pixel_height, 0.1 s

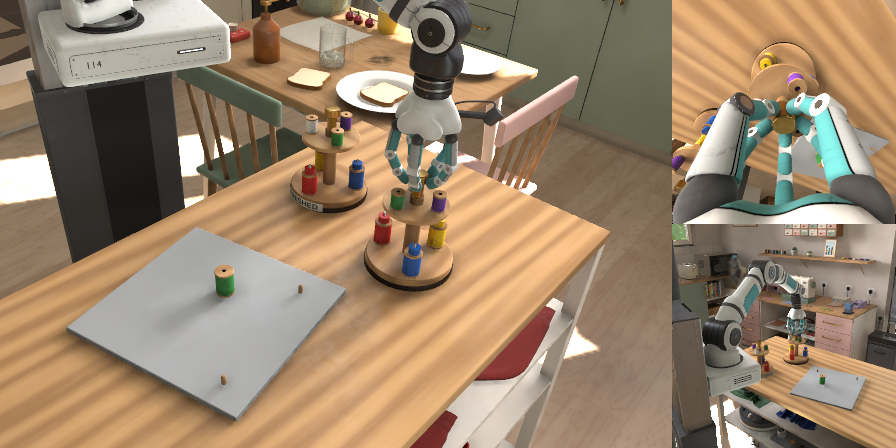R 165 572 924, 0 100 0, -87 0 -50, 27, tips 0 -22 146, 20 -9 146, 14 16 148, -11 18 146, -21 -5 147. Base. Camera 754, 3 59 81, 100 -5 0

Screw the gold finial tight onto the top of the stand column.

R419175183500499500516t500490500i510498500m504510498r492507500l491495499 B500500500
